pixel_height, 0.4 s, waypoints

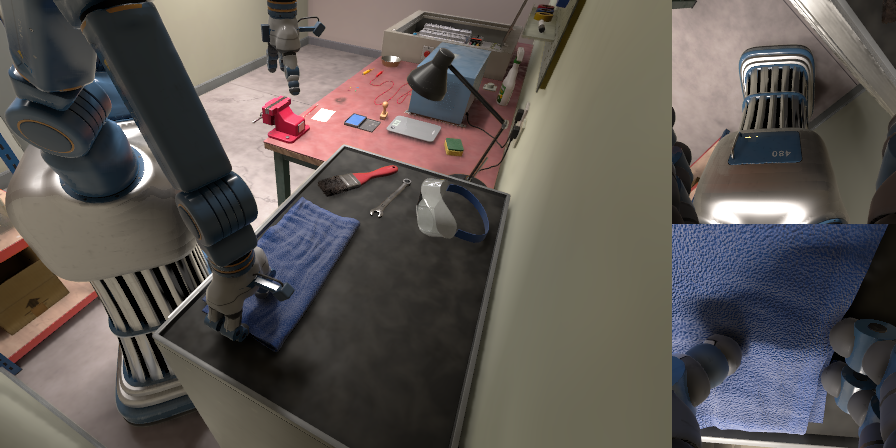R -121 485 318, 2 100 5, -46 5 -89, 48, tips 0 -36 116, 15 35 117, -15 35 117. L -101 287 803, 0 100 0, 36 0 -93, 115, tips 0 72 116, 15 -71 117, -15 -71 117. Camera 510, 3 68 73, 100 -5 0

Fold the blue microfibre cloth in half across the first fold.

R249302024500500500485t500508500i500493500m500492500 L285073223
